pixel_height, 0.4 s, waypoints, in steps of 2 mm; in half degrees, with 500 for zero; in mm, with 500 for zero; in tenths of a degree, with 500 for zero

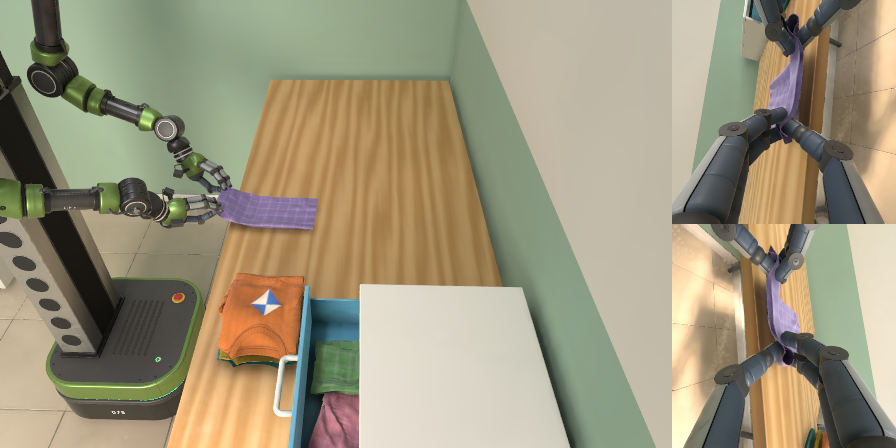R -347 933 1087, 84 29 45, 34 -94 -4, 0, tips 0 -7 146, 12 5 148, -12 3 147. L -341 933 1189, 81 29 -51, -34 94 -2, 0, tips 0 6 146, 12 -5 147, -12 -4 147. Base. Camera 1765, -1 67 74, 100 1 0

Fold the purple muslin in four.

R204194441501500513500t500526485i500478489m500480489 L214172441500500514500t500475485i500520489m500519490 B500500500
